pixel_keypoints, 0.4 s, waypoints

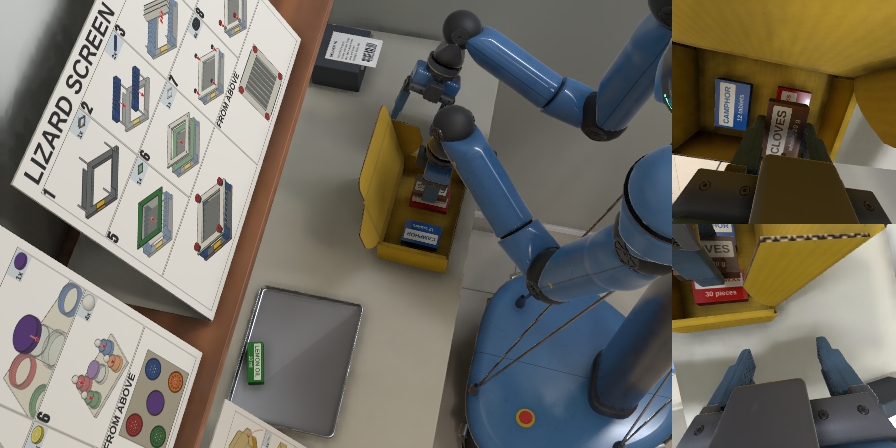R 163 -214 1830, -35 71 61, -93 -35 -13, 76. L 193 -77 1779, -7 44 89, 27 -85 45, 44. Base. Camera 2506, -3 -46 -89

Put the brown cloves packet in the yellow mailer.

R602274500 L605407524597433521591468524 B500500500
